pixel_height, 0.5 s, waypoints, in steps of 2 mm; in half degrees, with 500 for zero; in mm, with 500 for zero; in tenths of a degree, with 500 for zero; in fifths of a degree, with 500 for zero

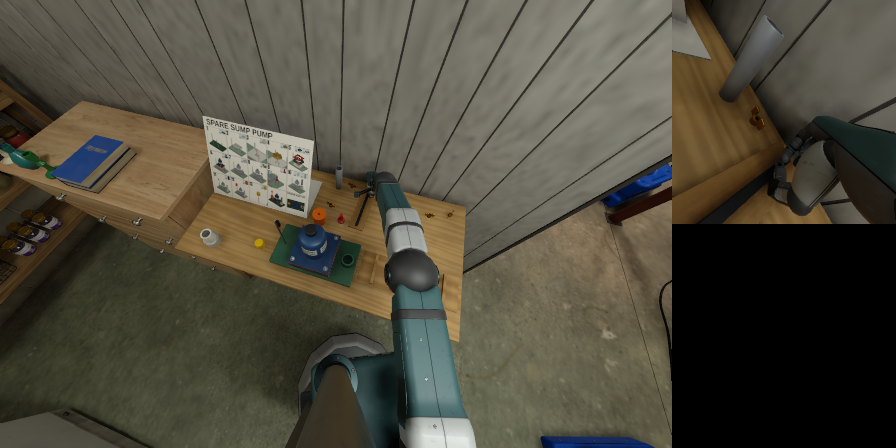R 144 773 569, 6 100 4, -6 -3 100, 3, tips 18 33 107, 18 58 108, 7 43 71. Base. Head 83 62. Camera 1635, 0 88 47, 100 0 0

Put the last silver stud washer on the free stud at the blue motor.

R369189435500499500497t500506497i501494497m500500495 B500500500
